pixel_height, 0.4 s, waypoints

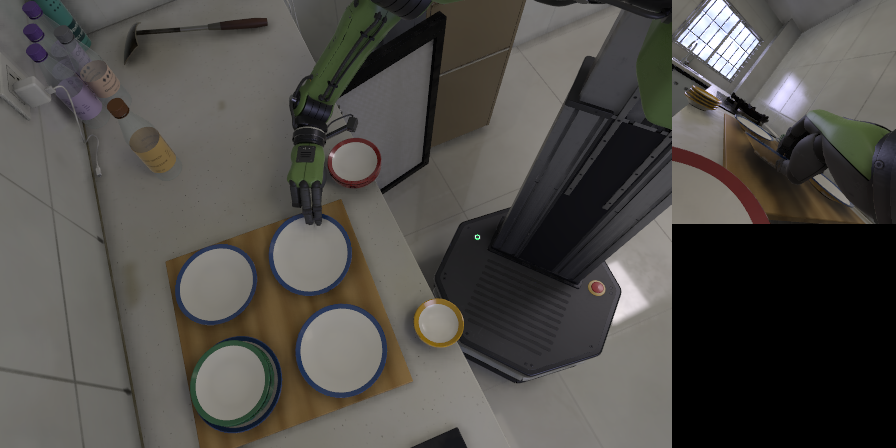R -133 804 388, -5 73 -68, -6 -68 -73, 0, tips 17 43 122, 24 57 124, 8 57 123, -10 42 56. Base. Camera 1254, -10 90 42, 99 11 0

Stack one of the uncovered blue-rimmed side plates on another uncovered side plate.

R304205513479481500500t502524487i497486494m497486493r500500500 B500500500
